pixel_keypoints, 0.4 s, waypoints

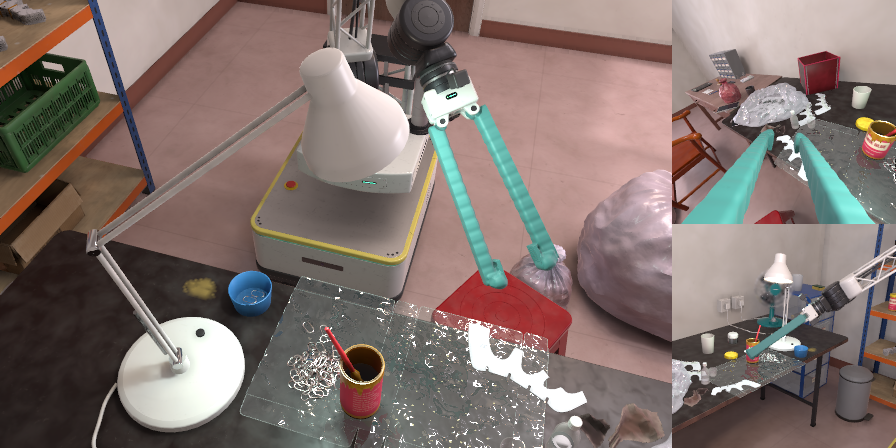R 290 65 903, 38 93 -5, -92 38 5, 54. Camera 1578, 0 -70 -72

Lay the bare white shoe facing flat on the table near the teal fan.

R672501505702610503654614507
